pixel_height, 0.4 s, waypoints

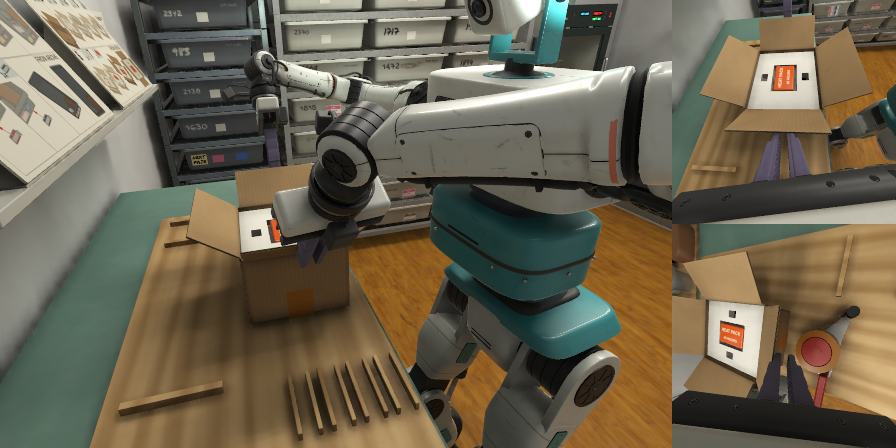R -150 306 859, 11 88 -45, -21 47 86, 12. L -48 301 493, -25 79 56, 91 0 41, 12. Base. Camera 488, -2 45 89, 100 3 0

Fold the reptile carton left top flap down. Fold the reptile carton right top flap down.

R276163226500499500501 L302219226500500500501 B500500500
